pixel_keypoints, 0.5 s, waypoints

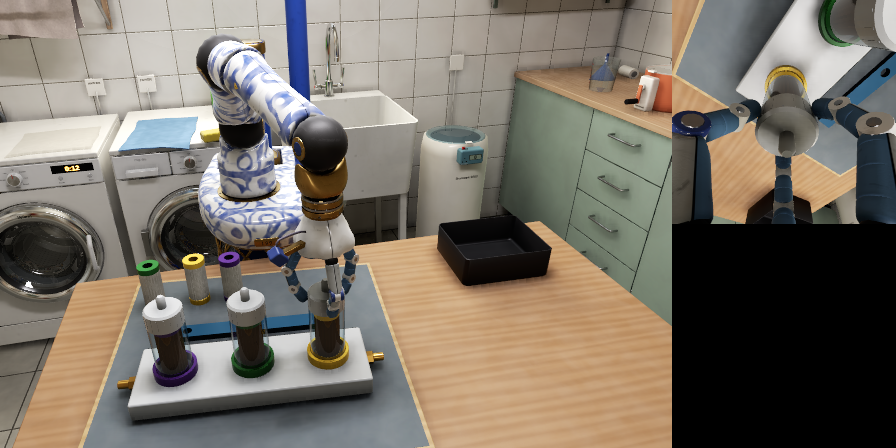R -15 114 801, 2 88 47, -29 -44 85, 57, tips 0 -33 146, 31 20 147, -34 19 147. Base. Camera 1507, -2 -88 -47

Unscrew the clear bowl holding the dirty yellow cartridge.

R488506503469624509508588497t500492501i504501500m497503500 B500500500
